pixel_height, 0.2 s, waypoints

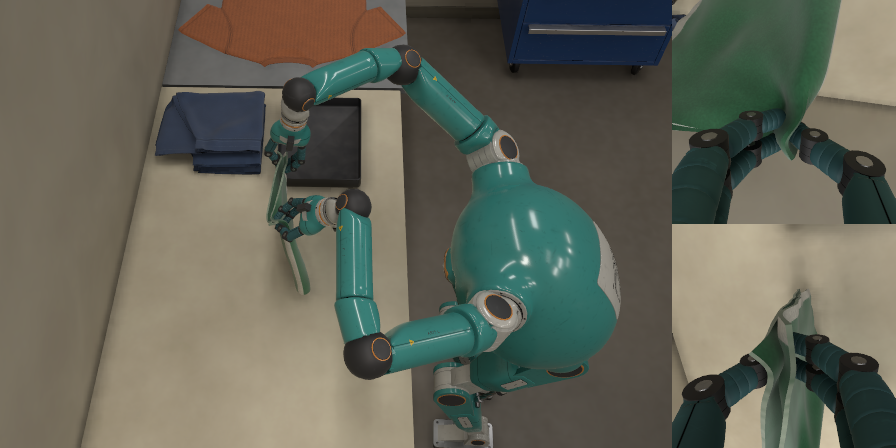R -125 1357 1148, -20 98 1, 98 20 0, 0, tips 0 -10 146, 12 7 148, -12 8 148. L -121 1355 975, -67 67 32, -23 22 -95, 0, tips 0 10 146, 12 -6 147, -12 -8 147. Base. Camera 1651, 0 81 58, 100 0 0

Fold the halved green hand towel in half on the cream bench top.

R283162293500500500499t500518491i500485493m500485493 L281221295500500500499t500482492i500512494m500512494
